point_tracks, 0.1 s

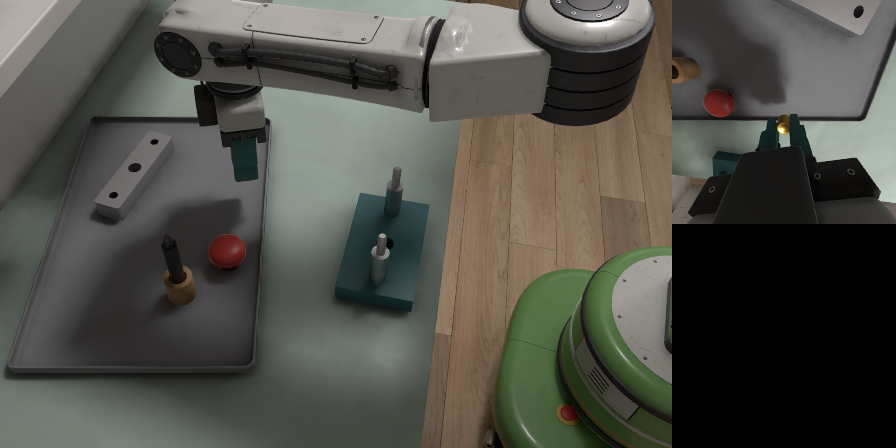R -112 -75 813, -3 65 76, -21 -75 63, 18. Base. Camera 647, 2 -64 -76
0: (235.0, 83.3, 0.721)
1: (245.5, 173.2, 0.801)
2: (241.6, 151.5, 0.825)
base: (0.000, 0.000, 0.000)

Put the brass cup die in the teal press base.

0: (274.3, 94.7, 0.705)
1: (280.9, 179.7, 0.790)
2: (276.1, 168.2, 0.803)
